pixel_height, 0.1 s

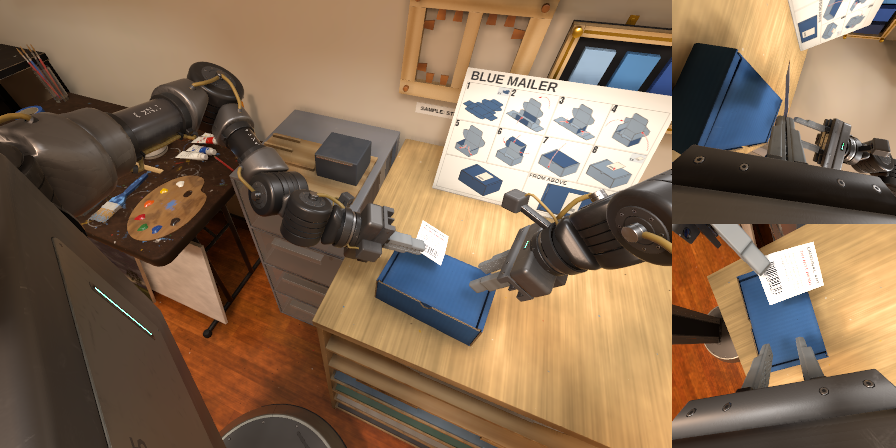R 232 466 281, -37 89 26, 59 1 81, 34. L 130 465 344, 93 38 -2, 37 -92 -8, 0. Base. Camera 584, -2 76 65, 100 3 0

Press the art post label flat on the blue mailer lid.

R483274117501492500500 L431269107514507507499 B500500500
